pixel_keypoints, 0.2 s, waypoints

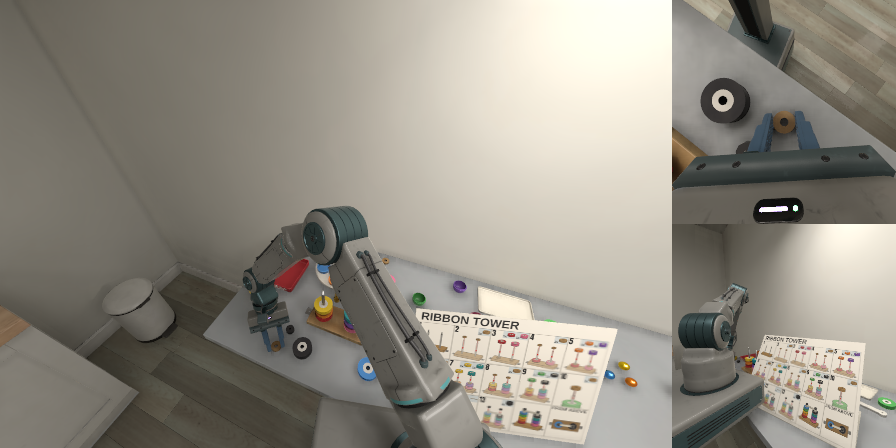R -183 364 751, 15 96 24, -95 21 -25, 29. Base. Camera 780, 0 -76 -65

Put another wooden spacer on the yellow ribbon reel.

R431620485442671482436675491 B500500500
